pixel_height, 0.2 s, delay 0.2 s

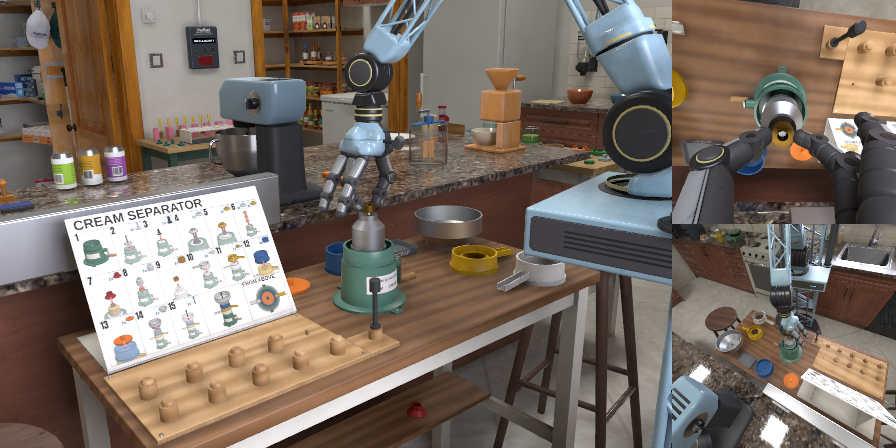R 60 347 1370, -3 100 -4, -77 -5 -63, 25, tips 0 -27 175, 30 99 175, 0 22 176, -30 99 175. Base. Camera 573, -1 28 96, 100 3 0

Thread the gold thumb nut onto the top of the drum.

R367201225499589500485t500511497i500500500m500483493r500500500 B500500500
